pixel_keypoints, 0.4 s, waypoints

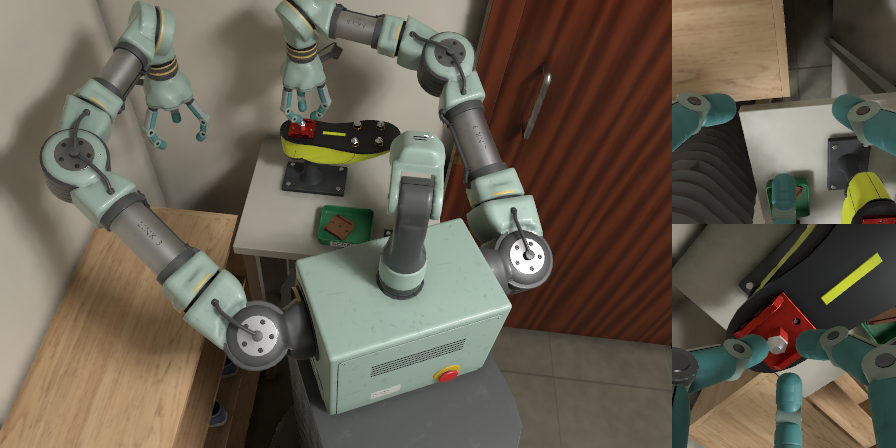R -69 -238 1254, -2 61 79, 19 78 -60, 23, tips 0 -20 146, 19 7 146, -13 12 145. L -315 -186 1177, -1 61 79, -30 -76 58, 70, tips 0 43 146, 37 -21 147, -37 -21 147. Base. Camera 1069, 1 -61 -79

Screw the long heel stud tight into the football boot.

R500263451496317464503354445t500483500i514512500m480507501 L330290500340339500347383500t500500500i501499500m500501500 B500500500
